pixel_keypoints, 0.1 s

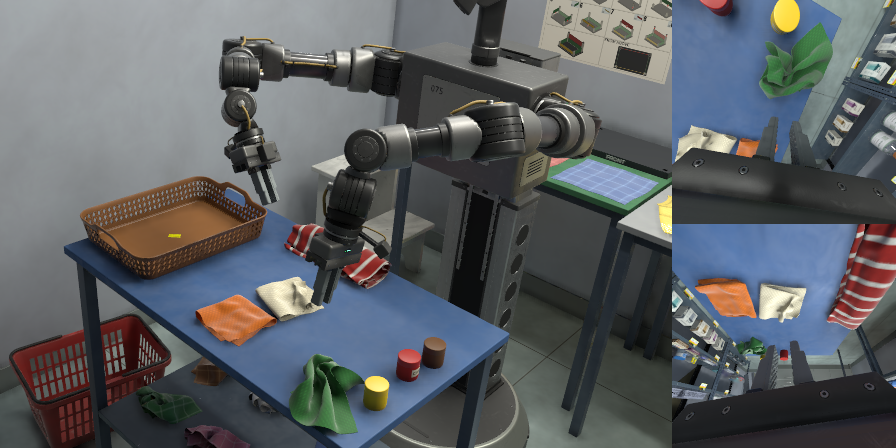R -146 -57 1669, 32 95 2, 56 -21 80, 18. L -26 136 1409, -27 92 30, -58 9 -81, 18. Base. Camera 947, 7 -88 -47

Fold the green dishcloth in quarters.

R415383500 L500528503479622495488611505 B500500500
